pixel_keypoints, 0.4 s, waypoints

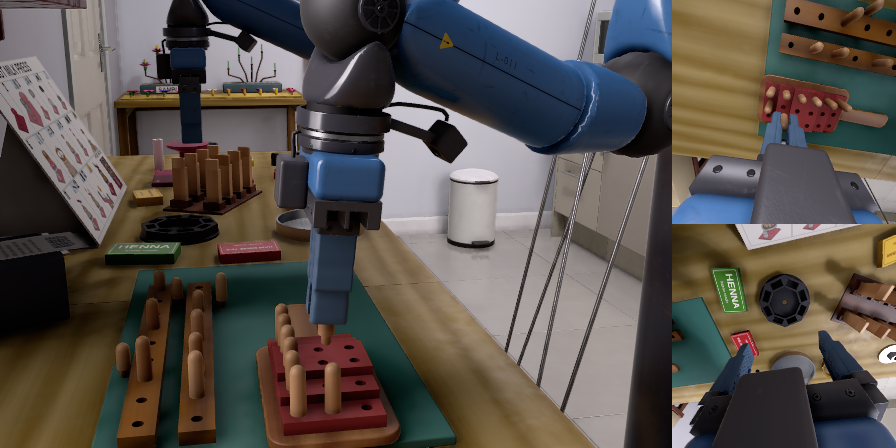R -219 -143 1109, 0 97 26, -18 -25 95, 94. L -7 62 571, -9 97 24, -17 -26 95, 11. Base. Camera 316, 0 -97 -26

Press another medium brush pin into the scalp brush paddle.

R352239500 L504402502489619493493633512 B500500500
